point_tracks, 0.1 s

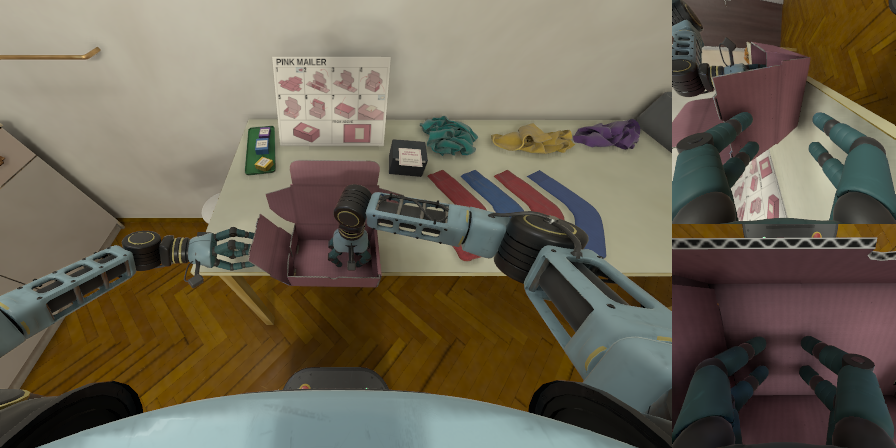R 35 93 663, 0 58 81, -100 -1 1, 35, tips 18 -26 131, 19 25 131, -19 25 131, -19 -26 131. L -218 67 610, 92 4 38, -33 60 73, 62, tips 19 37 131, 19 -40 131, -19 -36 131, -19 37 131. Base. Head 0 54. Camera 1391, 0 -58 -81
0: (350.0, 232.8, 0.565)
1: (357.7, 256.6, 0.663)
2: (337.8, 256.4, 0.663)
3: (0.018, -0.026, 0.131)
4: (0.019, 0.025, 0.131)
5: (-0.019, 0.025, 0.131)
6: (-0.019, -0.026, 0.131)
10: (195.4, 249.4, 0.565)
11: (248.4, 257.2, 0.640)
12: (250.5, 240.4, 0.581)
13: (0.019, 0.037, 0.131)
14: (0.019, -0.040, 0.131)
15: (-0.019, -0.036, 0.131)
16: (-0.019, 0.037, 0.131)
base: (0.000, 0.000, 0.000)
head: (-0.002, 0.950)

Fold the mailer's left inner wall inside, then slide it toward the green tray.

0: (349.8, 234.7, 0.573)
1: (358.6, 258.1, 0.670)
2: (336.9, 258.0, 0.670)
3: (0.019, -0.028, 0.131)
4: (0.019, 0.029, 0.132)
5: (-0.019, 0.032, 0.132)
6: (-0.019, -0.026, 0.132)
10: (212.0, 241.1, 0.577)
11: (263.7, 252.5, 0.635)
12: (263.6, 236.0, 0.571)
13: (0.019, 0.039, 0.131)
15: (-0.019, -0.038, 0.131)
16: (-0.019, 0.038, 0.131)
